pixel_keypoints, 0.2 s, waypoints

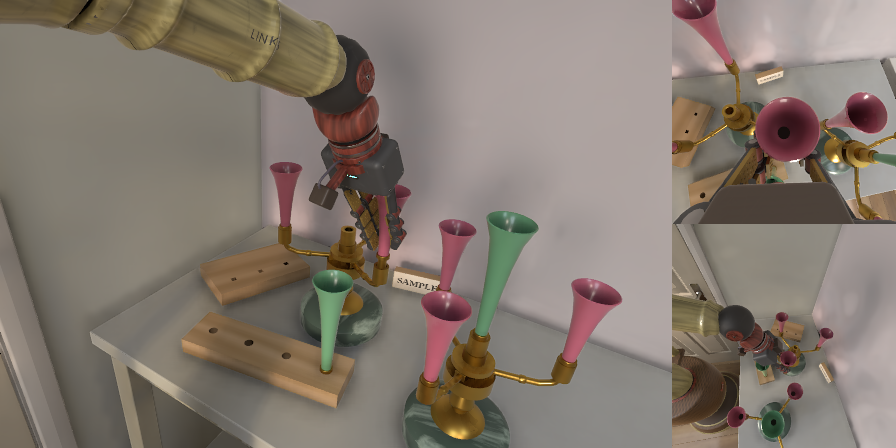R 76 17 682, 28 64 71, 80 26 -55, 25. Base. Camera 579, 7 -88 -47

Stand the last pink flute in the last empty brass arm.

R530437505537514502559524507
